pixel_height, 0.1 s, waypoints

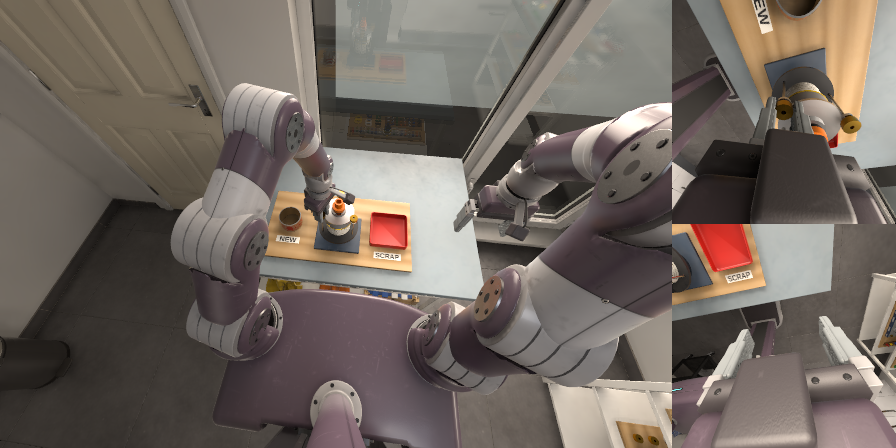R 339 515 285, 0 100 0, 99 0 -12, 94. L -47 683 423, -1 100 0, 53 0 85, 24. Base. Head 7 60. Camera 878, 0 87 49, 100 0 0

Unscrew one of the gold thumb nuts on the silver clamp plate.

R480226363500500500500 L321214194501463499476 B500499500 E499499
